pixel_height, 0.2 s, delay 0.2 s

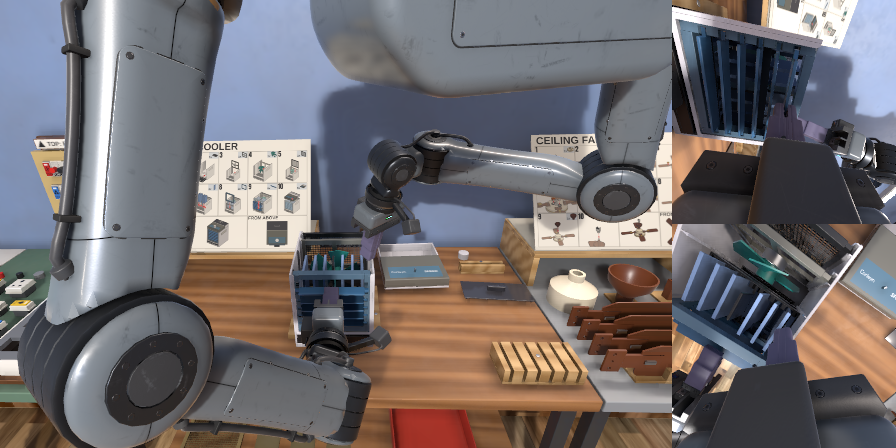R 56 403 682, -18 97 19, 73 0 68, 0. L -22 445 591, 3 0 100, 0 -100 0, 3. Base. Camera 608, -1 44 90, 100 3 0

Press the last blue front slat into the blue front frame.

R368254198500500500500 L330292165500506499497 B500500500
